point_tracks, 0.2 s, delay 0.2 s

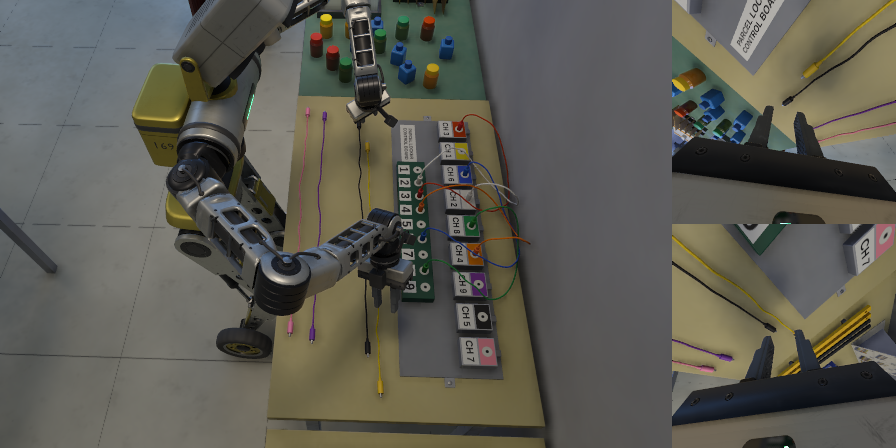R 113 180 1159, 8 85 52, 85 21 -48, 30. L 91 -309 1463, 6 10 99, -85 52 0, 30. Base. Camera 1205, 0 -53 -85
0: (383.6, 259.5, 1.097)
1: (375.3, 299.8, 1.171)
2: (395.3, 306.2, 1.147)
10: (367.3, 99.9, 1.344)
11: (359.7, 118.7, 1.463)
12: (374.8, 109.5, 1.463)
base: (0.000, 0.000, 0.000)

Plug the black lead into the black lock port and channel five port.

0: (373.5, 271.6, 1.133)
1: (362.3, 316.9, 1.185)
2: (383.8, 320.1, 1.171)
10: (364.4, 108.2, 1.390)
11: (353.7, 116.9, 1.510)
12: (370.1, 111.7, 1.509)
